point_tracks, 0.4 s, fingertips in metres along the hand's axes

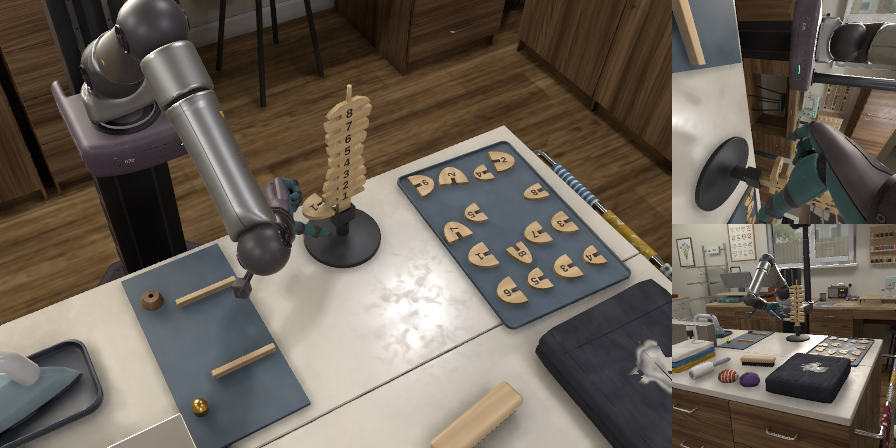R -57 -20 1256, 61 0 79, -64 -60 49, 72, tips 15 -12 123, 15 106 124, 6 44 74, -10 40 66, -21 39 59. Base. Camera 1950, 1 -66 -75
0: (254.4, 210.7, 1.160)
1: (318.8, 227.4, 1.233)
2: (286.3, 196.3, 1.278)
3 thumb: (0.015, -0.012, 0.123)
4 index: (0.015, 0.106, 0.124)
5 middle: (0.006, 0.044, 0.074)
6 ring: (-0.010, 0.040, 0.066)
7 little: (-0.021, 0.039, 0.059)
base: (0.000, 0.000, 0.000)

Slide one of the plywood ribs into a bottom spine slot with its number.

0: (241.6, 209.9, 1.126)
1: (300.7, 249.7, 1.192)
2: (287.6, 204.1, 1.236)
4 index: (0.015, 0.105, 0.124)
5 middle: (0.006, 0.044, 0.073)
